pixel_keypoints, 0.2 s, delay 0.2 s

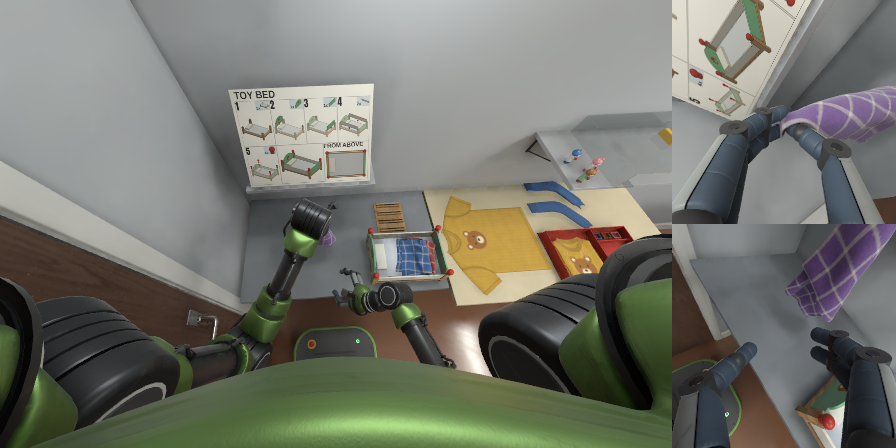R 17 207 846, -52 -24 82, 43 -90 1, 59, tips 0 -39 146, 12 37 147, -12 37 147. L -102 -53 772, -36 -41 84, 46 70 54, 0, tips 0 5 146, 12 -4 147, -12 -6 147. Base. Camera 1063, 0 -47 -88

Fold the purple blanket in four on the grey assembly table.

R523609520494597504508565512t500500500i500500500m500500500 L492490507477475503474469503t500482491i500515492m500513494
